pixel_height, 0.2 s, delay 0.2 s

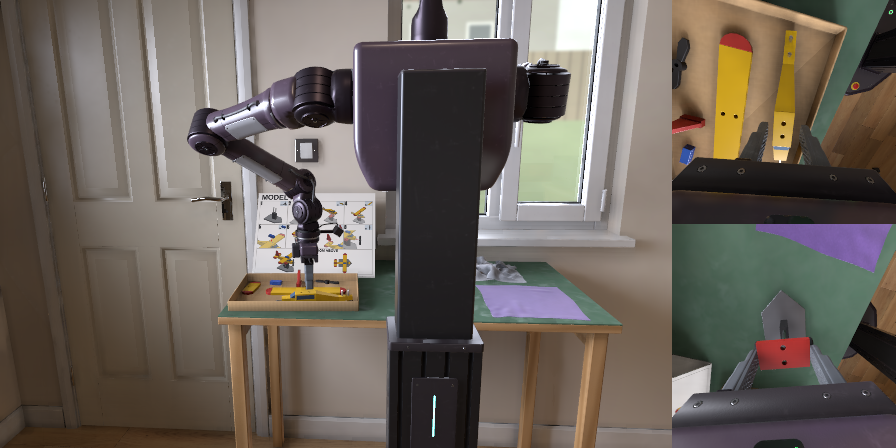R 260 365 1315, 0 100 0, 27 0 -96, 67. L -82 444 1258, 0 100 0, 12 0 -99, 42. Base. Camera 514, 0 21 98, 100 1 0

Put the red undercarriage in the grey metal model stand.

R426247149500500500490 L309281070 B500500500
